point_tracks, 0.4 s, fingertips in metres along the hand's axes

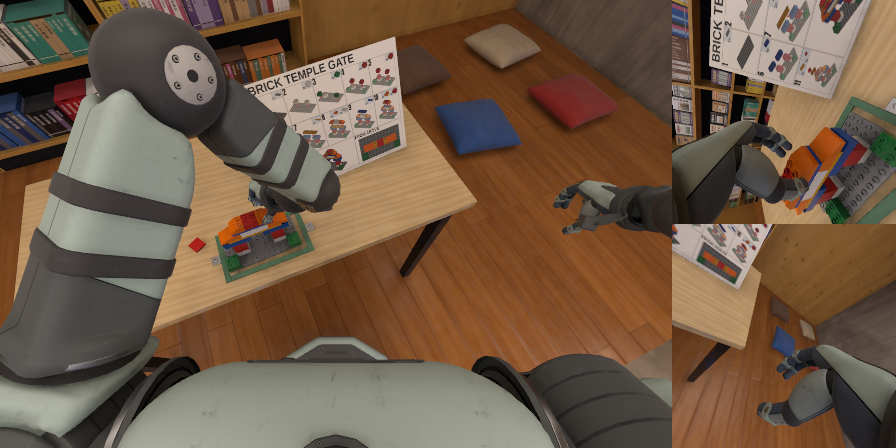R 438 -15 554, 0 48 88, 17 -87 47, 44, tips 13 11 105, 20 67 106, 5 68 105, -8 33 55. L -165 -30 649, -38 58 72, 42 80 -43, 39, tips 11 -13 104, 19 -64 105, 5 -64 105, -8 -35 49. Base. Head 0 62. Camera 1422, 0 -47 -88
0: (618.5, 176.4, 0.448)
1: (567.9, 230.0, 0.539)
2: (561.2, 201.4, 0.569)
3 thumb: (0.013, 0.011, 0.105)
4 index: (0.020, 0.067, 0.106)
5 middle: (0.005, 0.068, 0.105)
6 ring: (-0.008, 0.033, 0.055)
10: (273.7, 171.6, 0.563)
11: (265.5, 220.1, 0.637)
12: (257.4, 199.6, 0.662)
13 thumb: (0.011, -0.013, 0.104)
14 index: (0.019, -0.064, 0.105)
15 middle: (0.005, -0.064, 0.105)
16 ring: (-0.008, -0.035, 0.049)
base: (0.000, 0.000, 0.000)
head: (-0.001, 1.082)

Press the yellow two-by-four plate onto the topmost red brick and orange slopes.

0: (618.5, 176.5, 0.448)
1: (567.9, 230.1, 0.539)
2: (561.3, 201.4, 0.569)
6 ring: (-0.008, 0.033, 0.056)
10: (233.6, 162.1, 0.541)
11: (233.4, 214.1, 0.617)
12: (225.6, 191.2, 0.645)
13 thumb: (0.012, -0.010, 0.104)
14 index: (0.019, -0.067, 0.105)
15 middle: (0.005, -0.068, 0.105)
16 ring: (-0.008, -0.034, 0.055)
